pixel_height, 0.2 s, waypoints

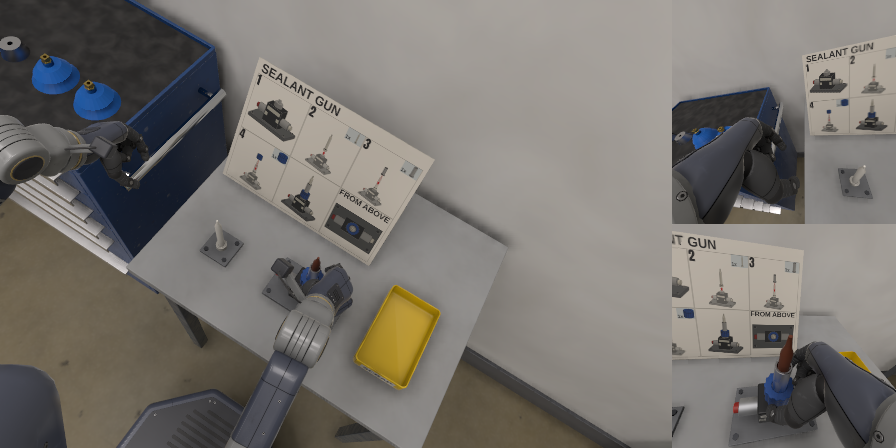R 87 841 300, -26 88 40, 83 -1 55, 36, tips 15 12 125, 15 82 126, 6 44 74, -10 40 66, -21 39 60. L -247 722 449, 34 94 -3, -10 0 -100, 28, tips 15 -17 124, 16 -77 125, 6 -43 74, -10 -40 66, -21 -39 59. Base. Camera 959, 14 88 45, 99 -15 0

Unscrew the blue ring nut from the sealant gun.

R311279115499540501501t500500500i501501500m500500500r500500500l500500500 L137168237500500500501t500500500i500500500m500500499r500500500l500500500 B500500500
